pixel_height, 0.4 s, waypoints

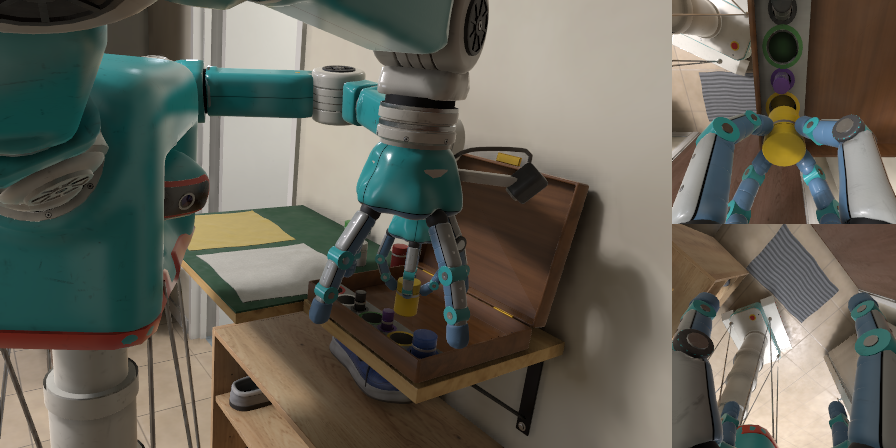R 65 188 438, -1 100 -1, -84 -1 -54, 126, tips 0 -73 123, 72 0 123, 0 72 123, -72 0 123. L 131 314 771, -2 100 3, 21 -2 98, 29, tips 0 22 122, 21 0 123, 0 -21 122, -21 0 123. Base. Camera 427, 2 29 96, 100 -8 0

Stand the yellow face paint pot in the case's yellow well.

R395293240 L406305082500500499484t500495498i491501497m500507497r509501497 B500500500
